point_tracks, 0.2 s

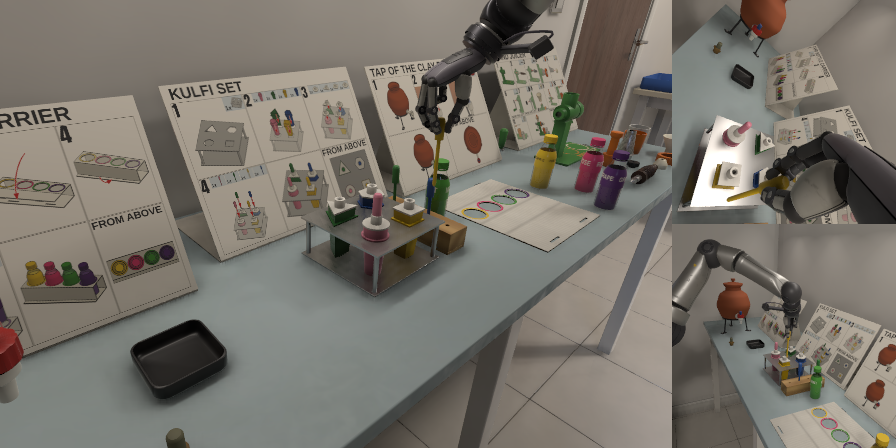R 160 -151 675, -4 89 46, -99 2 -13, 6, tips 13 27 104, 20 45 105, 5 47 105, -9 36 47. Base. Camera 399, 2 -89 -46
0: (451.4, 41.1, 0.620)
1: (446.8, 125.0, 0.677)
2: (430.8, 124.8, 0.673)
3: (0.013, 0.027, 0.104)
4: (0.020, 0.045, 0.105)
5: (0.005, 0.047, 0.105)
6: (-0.009, 0.036, 0.047)
base: (0.000, 0.000, 0.000)

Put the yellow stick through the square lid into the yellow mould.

0: (430.6, 35.5, 0.598)
1: (424.6, 122.8, 0.654)
2: (411.6, 122.5, 0.651)
3: (0.013, 0.038, 0.101)
4: (0.019, 0.040, 0.103)
5: (0.005, 0.041, 0.103)
6: (-0.009, 0.036, 0.048)
